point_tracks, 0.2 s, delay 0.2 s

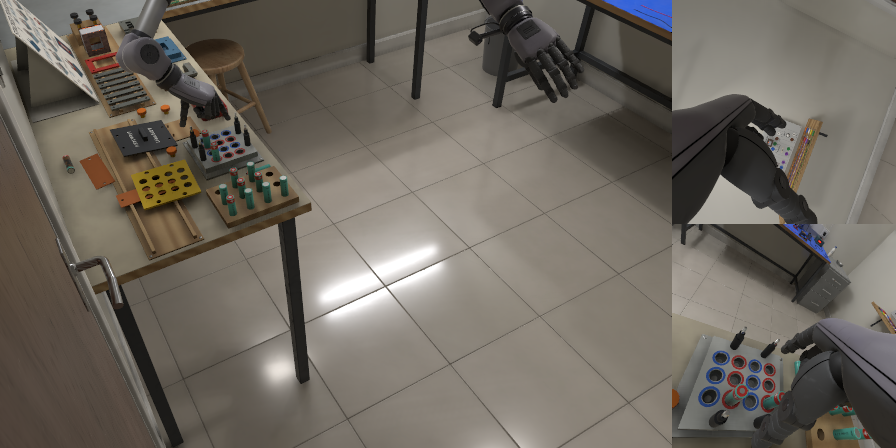R -328 -259 1532, 2 72 69, 99 -11 9, 67, tips 15 -9 124, 26 103 125, 5 43 76, -11 40 66, -27 37 59. L 417 -264 1198, 54 79 28, 4 -35 93, 96, tips 15 12 123, 26 -105 124, 5 -106 125, -16 -106 122, -40 -102 103. Base. Camera 1778, -2 -73 -69
0: (195.6, 76.8, 1.449)
1: (186.5, 121.0, 1.528)
2: (221.5, 117.7, 1.536)
3: (0.015, -0.009, 0.124)
4: (0.026, 0.103, 0.125)
5: (0.005, 0.043, 0.076)
6: (-0.011, 0.040, 0.066)
7: (-0.027, 0.037, 0.059)
10: (519.9, 34.1, 1.165)
11: (539.8, 83.8, 1.252)
12: (556.9, 92.5, 1.144)
13: (0.015, 0.012, 0.123)
14: (0.026, -0.105, 0.124)
15: (0.005, -0.106, 0.125)
16: (-0.016, -0.106, 0.122)
17: (-0.040, -0.102, 0.103)
base: (0.000, 0.000, 0.000)

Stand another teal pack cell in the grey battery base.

0: (197.4, 77.2, 1.448)
1: (188.8, 121.5, 1.526)
2: (222.5, 118.2, 1.534)
3: (0.015, -0.006, 0.124)
4: (0.026, 0.098, 0.126)
5: (0.005, 0.043, 0.074)
